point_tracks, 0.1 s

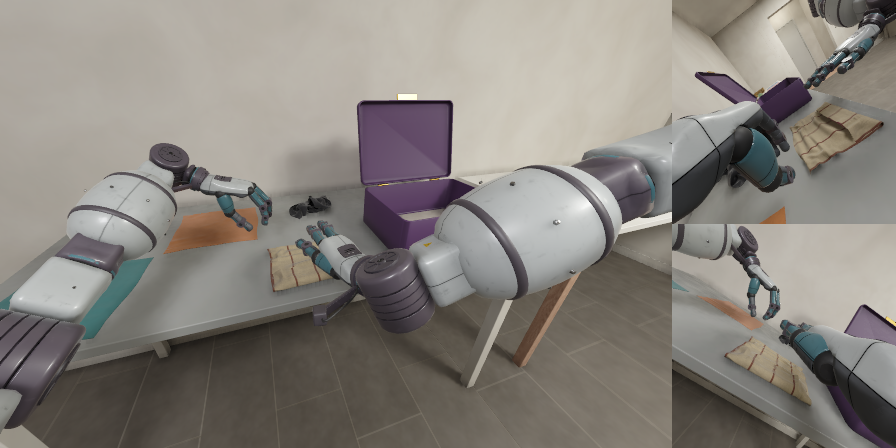R -16 121 549, -17 57 80, -30 -81 51, 35, tips 73 128 92, 37 177 119, 6 190 126. L -232 -6 700, 34 79 51, -92 40 -1, 28, tips 21 -34 153, 29 -82 154, 6 -83 155. Base. Head -16 28. Camera 1215, 0 -88 -47
0: (337.6, 251.1, 0.453)
1: (331.7, 287.8, 0.535)
2: (324.7, 265.4, 0.563)
3: (0.073, 0.128, 0.092)
4: (0.037, 0.177, 0.119)
5: (0.006, 0.190, 0.126)
10: (231.7, 184.7, 0.638)
11: (247.1, 224.2, 0.700)
12: (262.4, 217.6, 0.700)
13: (0.021, -0.034, 0.153)
14: (0.029, -0.082, 0.154)
15: (0.006, -0.083, 0.155)
base: (0.000, 0.000, 0.000)
head: (-0.280, 0.485)

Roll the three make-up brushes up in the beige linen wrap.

0: (338.8, 266.2, 0.467)
1: (332.1, 299.2, 0.550)
2: (325.3, 276.6, 0.578)
3: (0.072, 0.128, 0.092)
5: (0.006, 0.190, 0.125)
10: (231.9, 184.8, 0.639)
11: (247.2, 224.3, 0.700)
12: (262.6, 217.6, 0.701)
14: (0.030, -0.082, 0.154)
15: (0.006, -0.082, 0.154)
